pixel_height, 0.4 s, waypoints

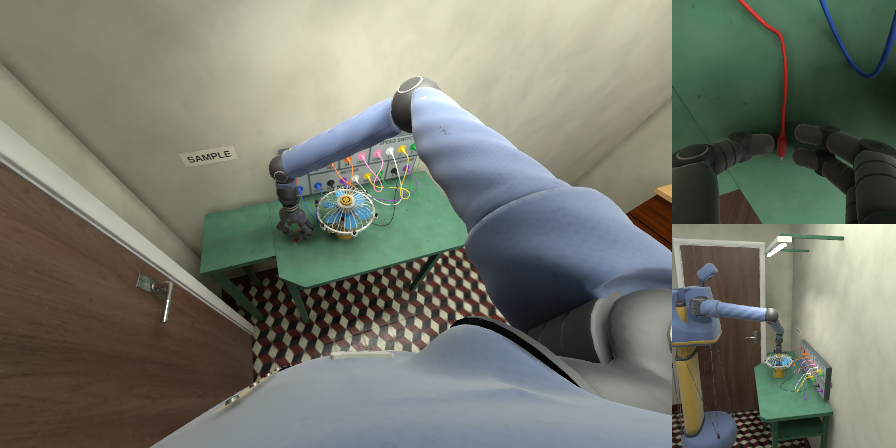R -176 832 568, -1 100 -4, 98 0 -17, 22, tips 0 -23 158, 15 21 160, -15 21 160. Base. Head -12 53. Camera 852, 0 80 60, 100 0 0

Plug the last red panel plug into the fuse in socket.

R296236002500500500501t500499501i500501500m500500500 B500500500
